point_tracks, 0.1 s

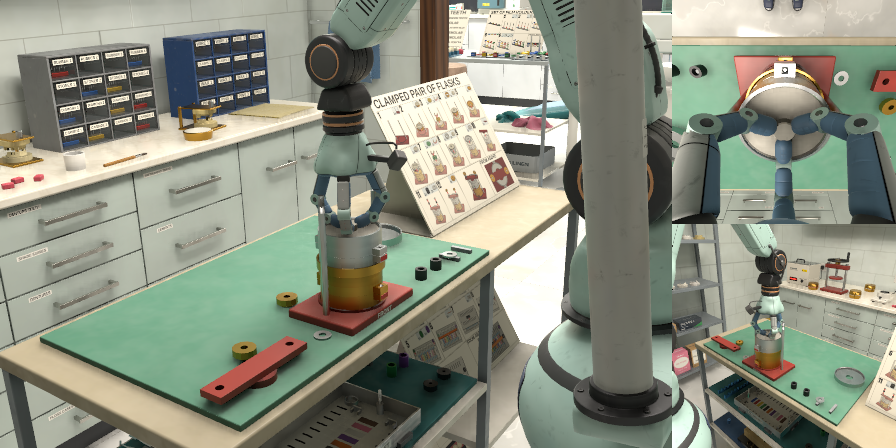R 20 9 1096, 6 95 31, -92 18 -36, 17, tips 0 -17 131, 15 8 132, -14 7 132. Base. Camera 499, -4 -95 -32
0: (344.0, 150.3, 1.059)
1: (359.8, 226.5, 1.102)
2: (337.4, 230.9, 1.089)
3: (0.000, -0.017, 0.131)
4: (0.015, 0.008, 0.132)
5: (-0.014, 0.007, 0.132)
base: (0.000, 0.000, 0.000)

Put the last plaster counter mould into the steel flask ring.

0: (344.0, 150.4, 1.059)
1: (360.8, 226.3, 1.103)
2: (336.3, 231.2, 1.088)
3: (0.000, -0.020, 0.131)
4: (0.017, 0.010, 0.132)
5: (-0.016, 0.009, 0.132)
